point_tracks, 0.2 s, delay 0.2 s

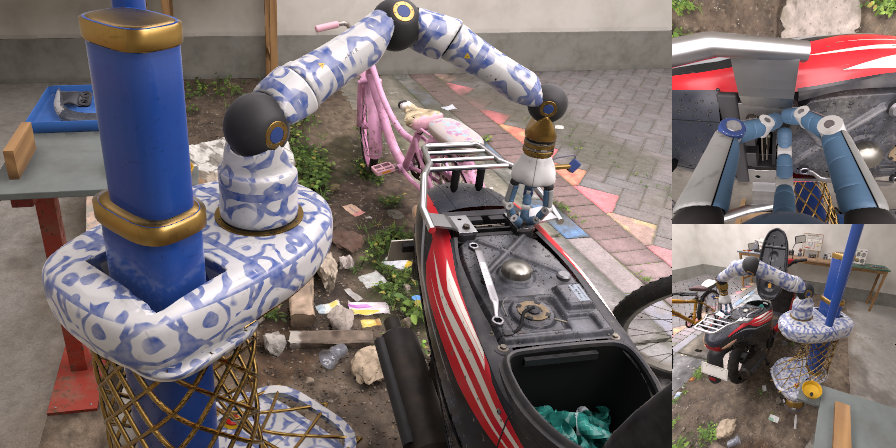R 393 -11 1390, -4 87 49, -27 46 -85, 7, tips 0 -10 145, 12 -2 145, -10 7 145. Base. Camera 705, 3 -87 -49
0: (533.8, 165.3, 1.332)
1: (523.4, 215.0, 1.401)
2: (523.1, 220.8, 1.379)
3: (0.000, -0.010, 0.145)
4: (0.012, -0.002, 0.145)
5: (-0.010, 0.007, 0.145)
base: (0.000, 0.000, 0.000)

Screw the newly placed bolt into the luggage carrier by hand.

0: (533.6, 165.7, 1.331)
1: (523.2, 214.8, 1.403)
2: (522.7, 221.9, 1.375)
3: (0.000, -0.013, 0.145)
4: (0.015, 0.000, 0.144)
5: (-0.013, 0.008, 0.145)
base: (0.000, 0.000, -0.001)
